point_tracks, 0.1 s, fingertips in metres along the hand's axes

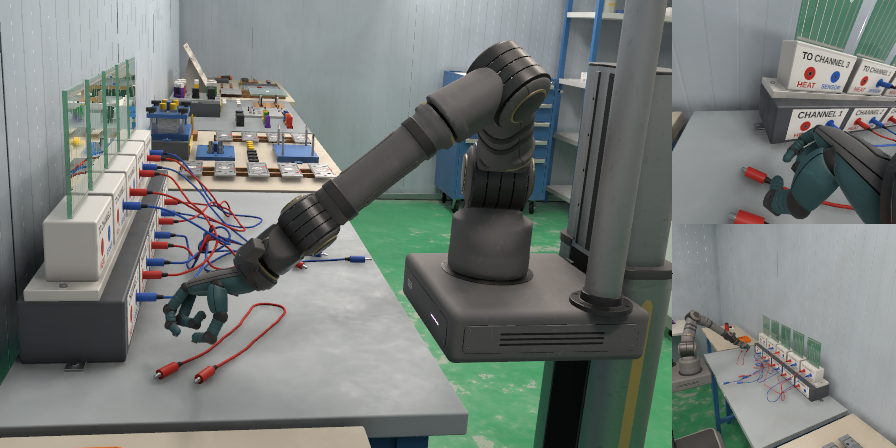R -192 148 962, -34 91 -22, -83 -18 53, 12, tips 14 22 91, 14 57 92, 5 37 62. Base. Camera 439, 5 -96 -26
0: (219.3, 252.6, 0.989)
1: (192.9, 343.1, 0.954)
2: (174.6, 336.4, 0.971)
3 thumb: (0.014, 0.022, 0.091)
4 index: (0.014, 0.057, 0.092)
5 middle: (0.005, 0.037, 0.062)
base: (0.000, 0.000, 0.000)

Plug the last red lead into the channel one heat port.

0: (217.5, 254.4, 0.988)
1: (191.3, 345.2, 0.952)
2: (172.7, 338.4, 0.969)
